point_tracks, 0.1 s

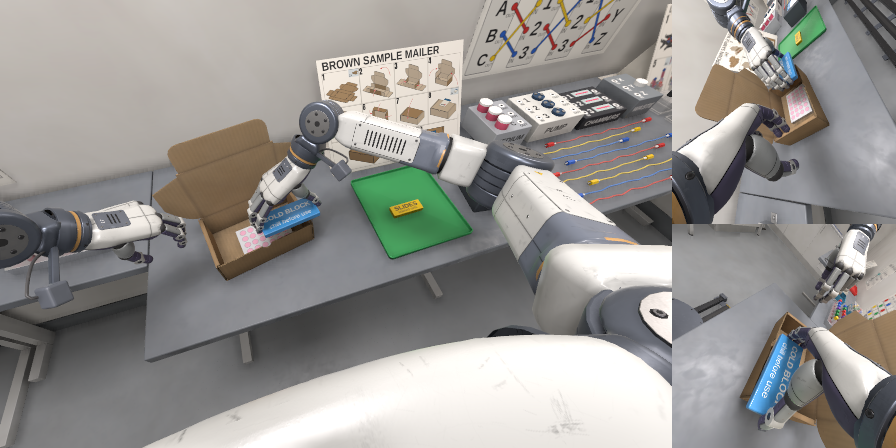R -107 -18 629, 0 58 82, -88 39 -28, 96, tips 16 -25 116, 22 115 119, 5 115 121, -12 115 117, -28 106 101. L -327 47 537, -7 43 90, -78 55 -31, 45, tips 15 -17 125, 24 -77 125, 6 -77 125, -10 -40 66, -22 -39 60. Base. Head -19 55. Camera 613, 0 -58 -82
0: (277.6, 176.1, 0.531)
1: (310.4, 205.0, 0.645)
2: (261.9, 225.3, 0.613)
3: (0.016, -0.025, 0.116)
4: (0.022, 0.115, 0.119)
5: (0.005, 0.115, 0.121)
6: (-0.012, 0.115, 0.117)
7: (-0.028, 0.106, 0.101)
10: (123.2, 220.2, 0.429)
11: (144.6, 258.1, 0.527)
12: (178.1, 238.2, 0.548)
13: (0.015, -0.017, 0.125)
14: (0.024, -0.077, 0.125)
15: (0.006, -0.077, 0.125)
16: (-0.010, -0.040, 0.066)
17: (-0.022, -0.039, 0.060)
base: (0.000, 0.000, 0.000)
head: (-0.323, 0.957)

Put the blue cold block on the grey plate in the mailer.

0: (247.9, 173.7, 0.537)
1: (285.2, 202.2, 0.652)
2: (236.3, 222.9, 0.618)
3: (0.013, -0.022, 0.117)
4: (0.021, 0.102, 0.124)
5: (0.005, 0.105, 0.124)
6: (-0.013, 0.110, 0.119)
10: (123.1, 220.4, 0.429)
11: (144.6, 258.2, 0.527)
12: (178.2, 238.3, 0.548)
17: (-0.021, -0.039, 0.060)
